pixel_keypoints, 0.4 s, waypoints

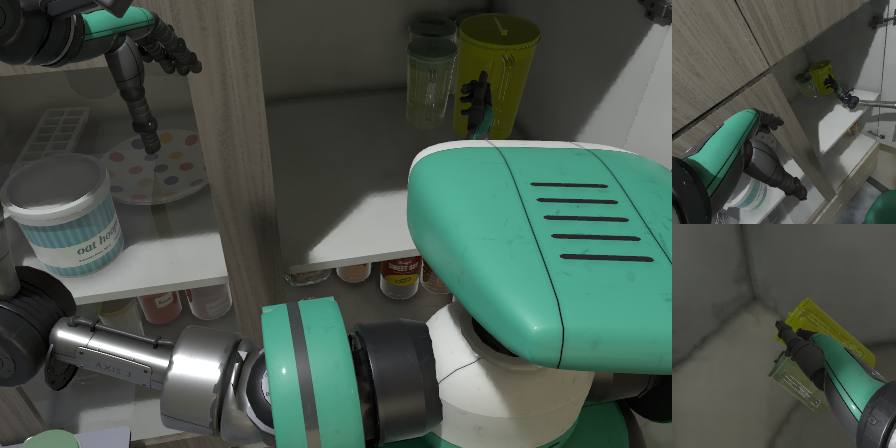R 226 -258 1145, -62 -65 44, 78 -58 24, 0, tips 64 96 80, 23 80 105, 5 84 111, -13 79 106, -32 68 92. L -173 -129 597, 29 58 76, -18 81 -56, 96, tips 15 12 123, 21 -106 124, 4 -106 125, -13 -107 122, -28 -104 102. Camera 1884, -1 -75 -66

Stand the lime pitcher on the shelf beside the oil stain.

R673372466645307481656303477i500501500m500500500r500500500l500500500 L267164500
